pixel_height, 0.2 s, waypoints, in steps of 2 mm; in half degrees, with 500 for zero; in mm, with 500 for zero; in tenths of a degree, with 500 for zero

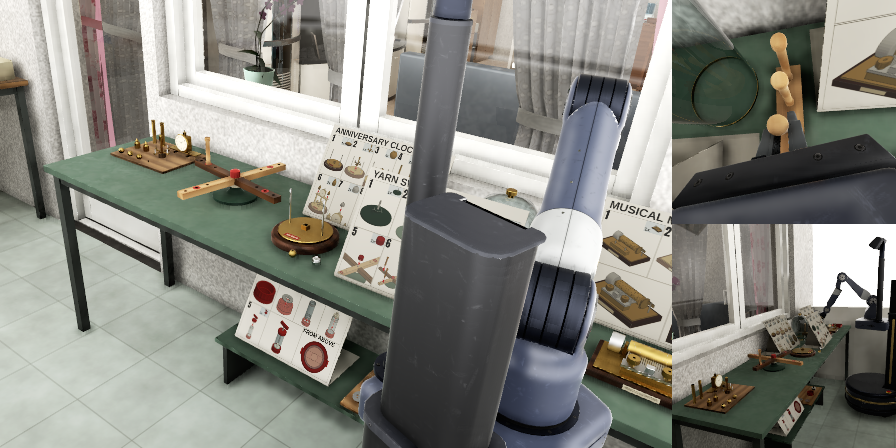R 562 713 1208, 24 81 54, 92 0 -40, 13. Base. Camera 1529, 3 44 90, 100 -6 0

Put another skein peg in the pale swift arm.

R551263430501500500487 B500500500
